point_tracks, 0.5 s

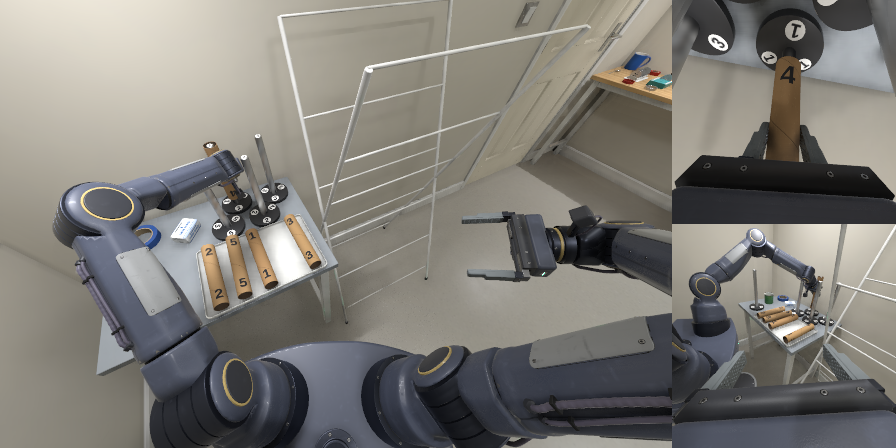R 279 43 477, -92 4 39, 17 -87 47, 110. L -408 -182 833, -45 -10 89, -81 45 -37, 41. Camera 1419, 0 -62 -78
0: (543.8, 243.8, 0.430)
1: (473.6, 274.4, 0.446)
2: (466.7, 217.1, 0.507)
10: (223.3, 169.2, 0.727)
11: (213.9, 175.9, 0.822)
12: (230.8, 169.7, 0.845)

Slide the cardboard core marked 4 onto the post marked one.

0: (543.8, 243.8, 0.430)
1: (473.6, 274.3, 0.446)
2: (466.7, 217.1, 0.508)
10: (226.7, 176.8, 0.751)
11: (217.9, 182.2, 0.847)
12: (233.2, 176.4, 0.868)
